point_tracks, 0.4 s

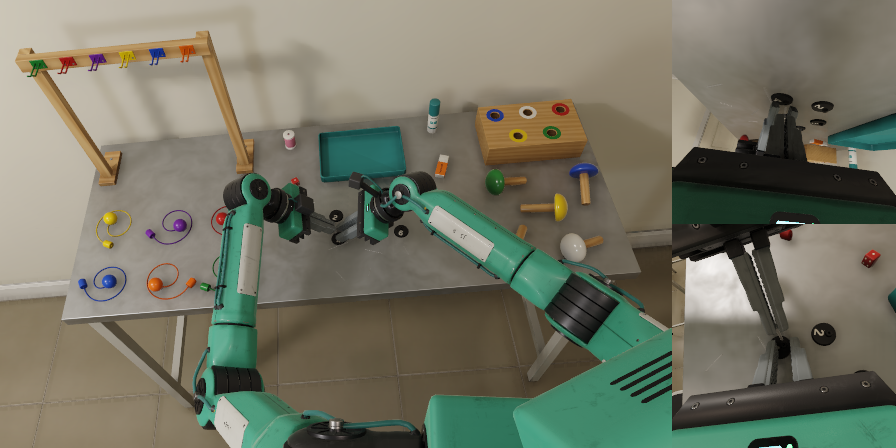R 15 17 1204, -64 38 67, 5 -84 53, 16. L -16 6 1183, 74 30 61, -11 -83 54, 2. Camera 1039, -7 -54 -84
0: (380.1, 208.6, 1.124)
1: (341.4, 238.0, 1.194)
2: (342.1, 223.8, 1.214)
10: (282.8, 208.1, 1.110)
11: (327.0, 221.5, 1.189)
12: (328.1, 230.1, 1.177)

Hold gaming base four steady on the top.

0: (379.8, 210.0, 1.127)
1: (341.5, 239.2, 1.198)
2: (342.2, 225.1, 1.217)
10: (284.8, 208.9, 1.114)
11: (328.8, 222.5, 1.192)
12: (329.8, 230.3, 1.181)
